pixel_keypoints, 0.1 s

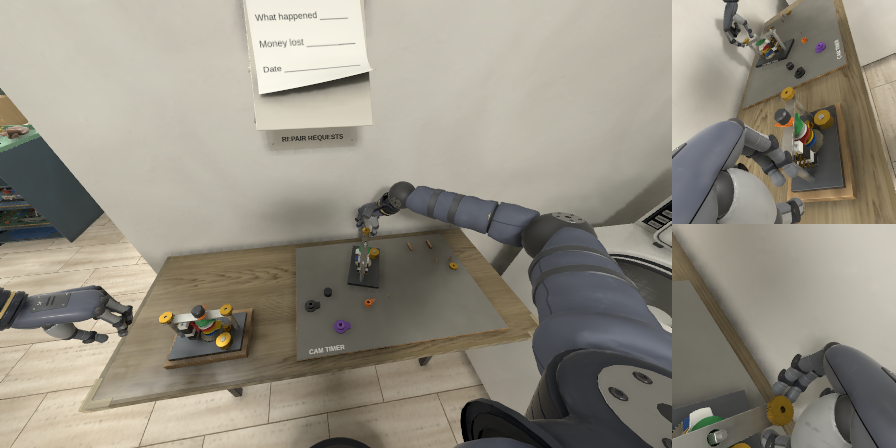R 108 23 782, 2 77 64, -56 -53 64, 34, tips 15 23 124, 24 71 126, 7 71 125, -10 41 64, -21 39 58. L -460 222 458, 6 74 67, -85 39 -36, 18, tips 15 -30 124, 24 -63 126, 6 -63 125, -10 -40 66, -21 -39 60. Base. Camera 1510, 0 -76 -65

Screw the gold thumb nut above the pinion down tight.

R532465501538513504522502500t500500500i500500500m500500499r500500501l500500501 L224616501263669498289651503t500500500i500500500m500499500r500500500l500500500
